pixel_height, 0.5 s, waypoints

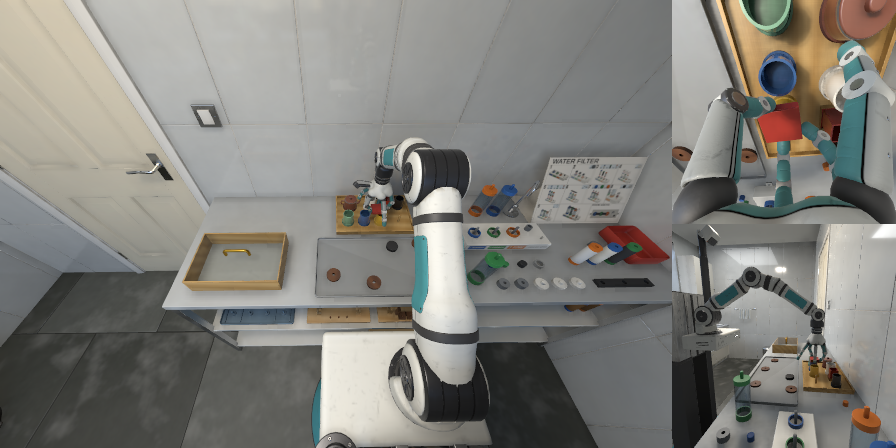R 179 713 686, 0 100 -1, 87 1 50, 46, tips 0 -30 146, 89 -29 145, 17 24 145, -20 27 147, -95 -31 143. Base. Camera 820, 0 77 64, 100 0 0

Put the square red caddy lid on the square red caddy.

R384193104501505499485t500515494i500500500m490493496r512484492l500500500 B500500500
